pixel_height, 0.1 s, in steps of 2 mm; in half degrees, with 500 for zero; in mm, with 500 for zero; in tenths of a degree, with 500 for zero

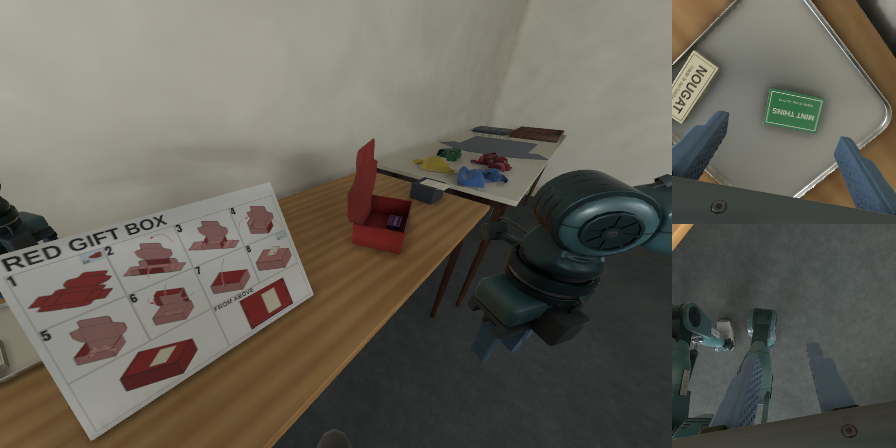R 220 305 176, 0 100 1, 96 0 27, 39. L -645 343 353, -17 99 4, 16 -1 99, 92. Base. Camera 1245, 0 53 85, 100 0 0

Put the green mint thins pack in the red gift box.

R495344470500500500500 L032272451 B500502497
